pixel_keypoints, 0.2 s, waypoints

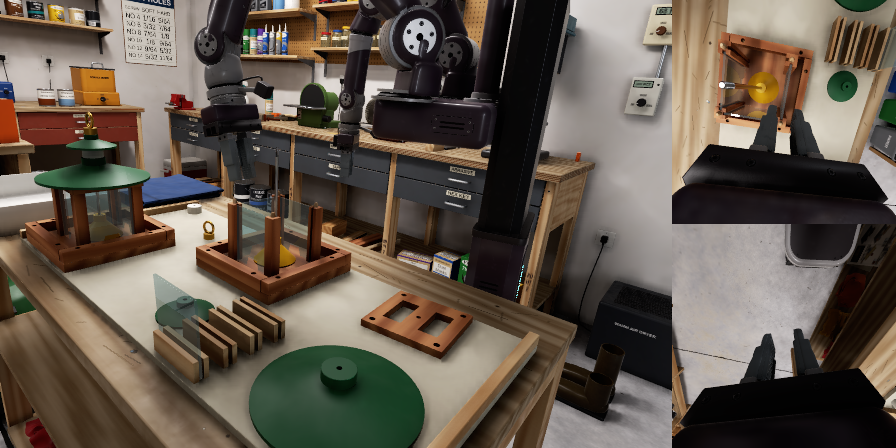R 32 -165 1373, -7 95 31, -26 28 -92, 28. L -174 -94 796, 16 98 13, -66 20 -72, 22. Base. Camera 1175, 7 -95 -31

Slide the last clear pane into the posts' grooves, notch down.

R512365500 L367329433370436432392431434 B500500500
